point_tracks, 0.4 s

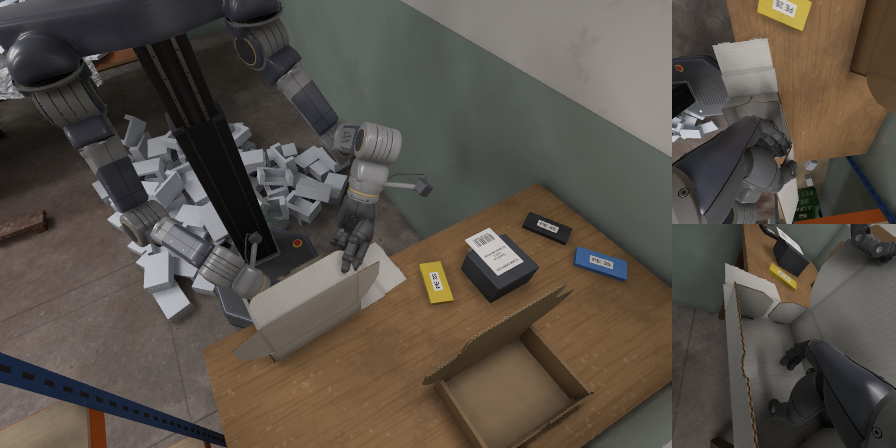R -95 210 841, 8 63 77, 98 7 -16, 55, tips 14 15 123, 23 85 125, 6 85 125, -10 41 65, -21 39 59. L 17 84 662, -43 86 -27, -16 -37 -91, 18, tips 20 -34 122, 22 -70 125, 6 -63 122, -10 -40 62, -21 -39 56. Base. Camera 1643, -8 -60 -79
0: (286.3, 285.9, 0.748)
1: (280.8, 308.4, 0.847)
2: (310.8, 311.9, 0.835)
3: (0.014, 0.015, 0.123)
4: (0.023, 0.085, 0.125)
5: (0.006, 0.085, 0.125)
6: (-0.010, 0.041, 0.065)
7: (-0.021, 0.039, 0.059)
10: (369.1, 213.2, 0.695)
11: (342.3, 264.4, 0.645)
12: (345.1, 269.5, 0.680)
13: (0.020, -0.034, 0.122)
14: (0.022, -0.070, 0.125)
15: (0.006, -0.063, 0.122)
16: (-0.010, -0.040, 0.062)
17: (-0.021, -0.039, 0.056)
base: (0.000, 0.000, 0.000)

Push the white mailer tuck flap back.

0: (286.5, 288.4, 0.760)
1: (278.6, 309.7, 0.860)
2: (311.6, 313.7, 0.848)
3: (0.015, 0.008, 0.124)
4: (0.023, 0.086, 0.125)
5: (0.006, 0.086, 0.125)
6: (-0.010, 0.041, 0.064)
10: (364.1, 214.0, 0.703)
11: (336.5, 264.3, 0.653)
12: (344.7, 271.4, 0.681)
13: (0.015, -0.032, 0.123)
14: (0.023, -0.066, 0.124)
15: (0.006, -0.066, 0.125)
16: (-0.010, -0.040, 0.058)
17: (-0.021, -0.040, 0.053)
